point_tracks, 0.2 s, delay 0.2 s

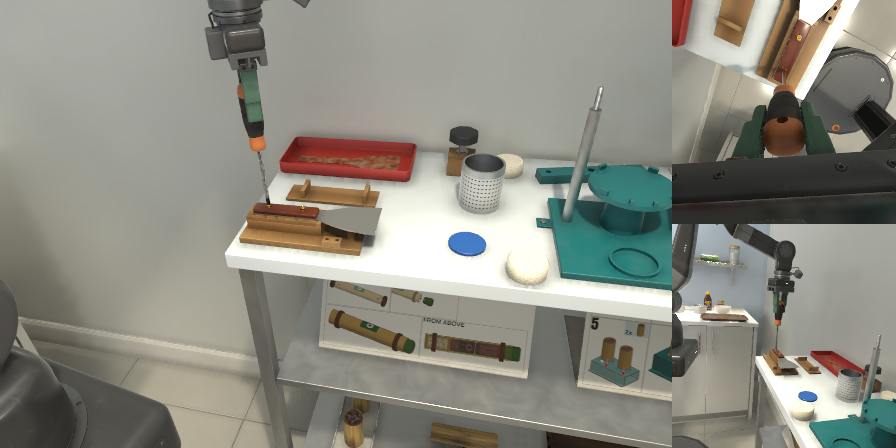R -120 -167 724, 5 82 57, 28 54 -79, 31. Base. Camera 492, -5 -82 -58
0: (237.5, 18.9, 0.655)
1: (248.6, 100.5, 0.744)
2: (253.9, 113.1, 0.703)
base: (0.000, 0.000, 0.000)

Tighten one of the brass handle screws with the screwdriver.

0: (238.3, 19.9, 0.657)
1: (261.8, 102.2, 0.739)
2: (241.5, 112.0, 0.713)
